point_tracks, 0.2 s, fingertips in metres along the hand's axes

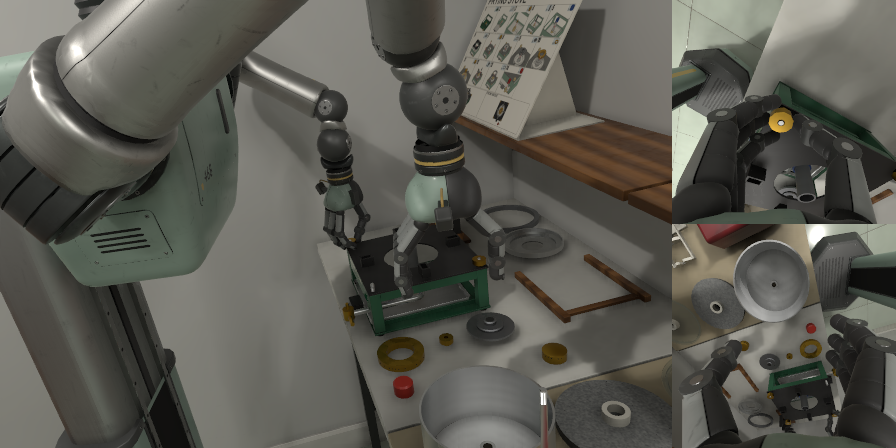R 150 65 706, 17 91 39, -98 12 14, 99, tips 0 -59 145, 23 58 147, 0 58 147, -23 58 147. L 36 36 1271, 17 91 38, 81 -35 47, 22, tips 0 18 144, 23 -12 145, 0 -22 147, -23 -11 145. Base. Camera 1448, -17 -91 -38
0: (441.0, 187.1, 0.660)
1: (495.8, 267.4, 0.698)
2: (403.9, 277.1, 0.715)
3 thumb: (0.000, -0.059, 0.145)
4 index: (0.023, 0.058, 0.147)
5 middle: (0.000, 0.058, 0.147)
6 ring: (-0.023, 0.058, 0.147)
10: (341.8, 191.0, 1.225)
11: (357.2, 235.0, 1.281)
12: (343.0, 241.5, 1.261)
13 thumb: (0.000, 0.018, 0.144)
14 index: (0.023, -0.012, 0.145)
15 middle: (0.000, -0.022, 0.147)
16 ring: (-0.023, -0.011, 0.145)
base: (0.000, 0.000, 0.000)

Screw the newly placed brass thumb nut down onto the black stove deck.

0: (440.7, 186.9, 0.660)
1: (495.6, 267.2, 0.698)
2: (403.3, 276.9, 0.715)
10: (341.7, 191.3, 1.224)
11: (355.8, 237.3, 1.271)
12: (344.5, 239.6, 1.270)
13 thumb: (0.000, 0.008, 0.140)
15 middle: (0.000, -0.010, 0.144)
16 ring: (-0.023, -0.010, 0.145)
